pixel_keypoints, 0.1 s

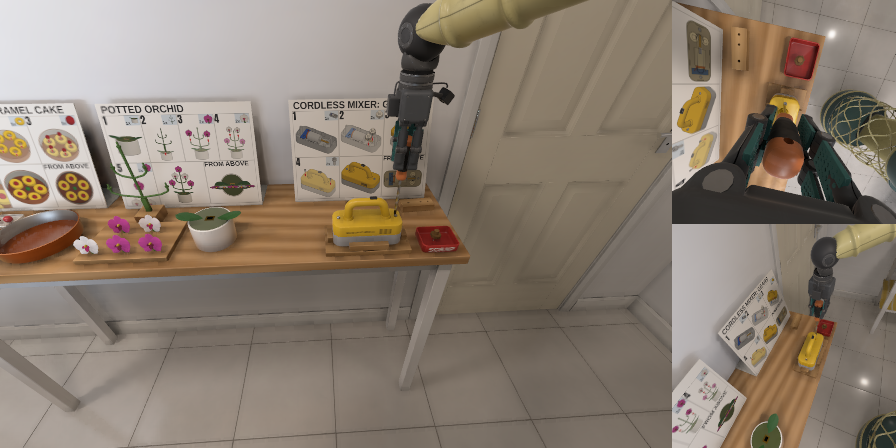R 153 -148 646, 0 79 62, -4 62 -79, 30. Camera 515, 0 -79 -61

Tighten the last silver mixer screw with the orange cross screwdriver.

R575319505569396497564407514
